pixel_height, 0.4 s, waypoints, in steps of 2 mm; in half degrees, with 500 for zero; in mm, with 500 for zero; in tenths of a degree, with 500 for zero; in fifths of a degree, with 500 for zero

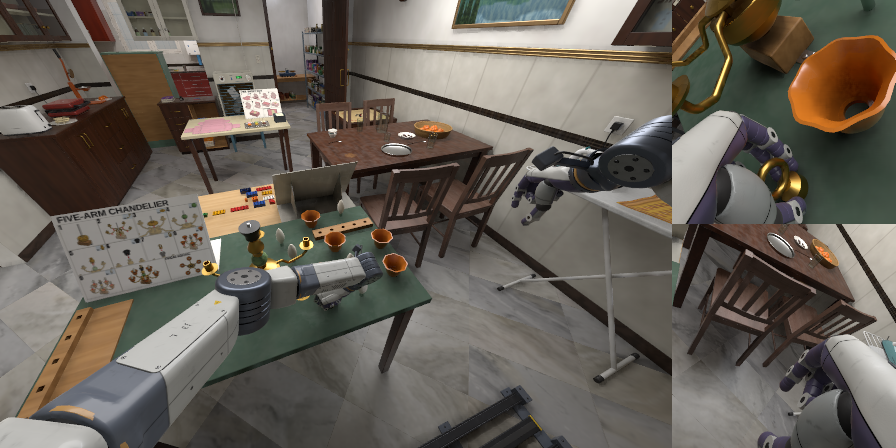R 417 300 406, 2 100 9, 17 -9 98, 26, tips 15 18 124, 15 76 125, 7 43 74, -10 40 66, -21 39 59. L -20 680 410, 0 100 0, 100 0 -2, 22, tips 15 -28 124, 23 -65 125, 6 -64 125, -10 -40 61, -21 -39 55. Base. Head 0 40. Camera 1478, 0 64 77, 100 0 0

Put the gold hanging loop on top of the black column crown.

R520210589500500500501t500500500i500500501m500500500r500500500l499500500 L329296413500500500485t501489497i499505499m500506498r500500497l500499497 B500500500
